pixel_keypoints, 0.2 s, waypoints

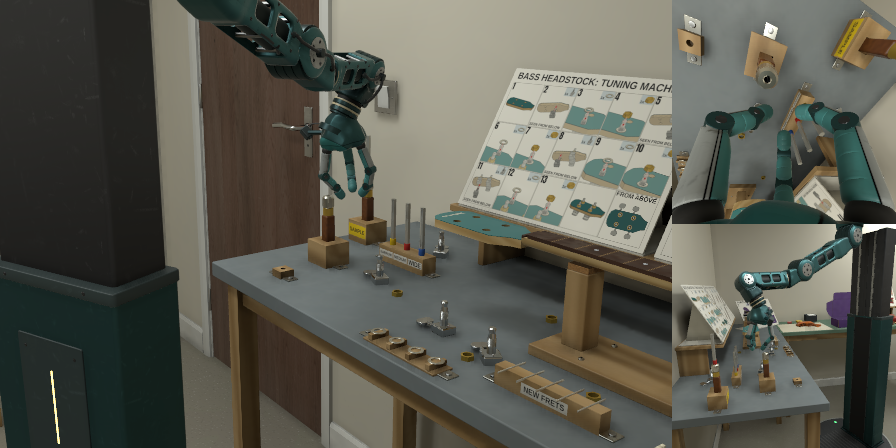R 32 -72 1627, 16 93 34, 89 -29 36, 32, tips 0 -24 152, 21 12 153, -21 12 153. Base. Camera 1362, 0 -96 -26

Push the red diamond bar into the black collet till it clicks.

R510370496509459496528443506t500500500i500500500m500500500 B500500500
